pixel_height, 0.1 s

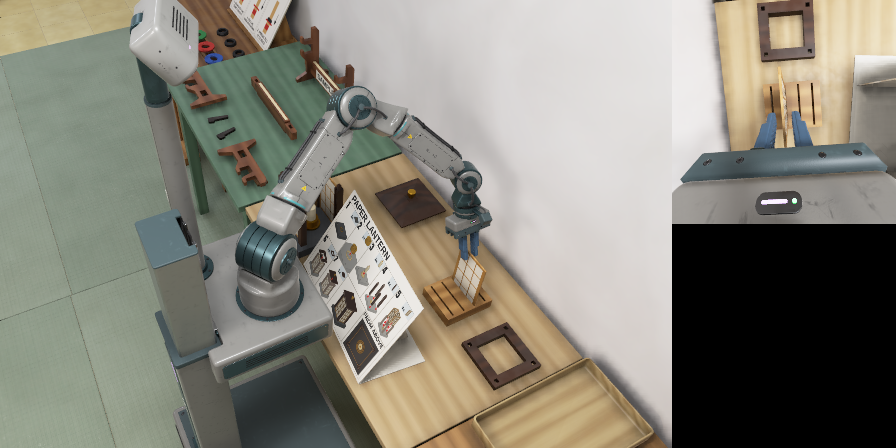R 390 1316 1098, 16 93 -32, -88 -1 -47, 22. Base. Camera 1498, 2 74 67, 100 -2 0

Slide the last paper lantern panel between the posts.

R468253178500500500500 B500500500
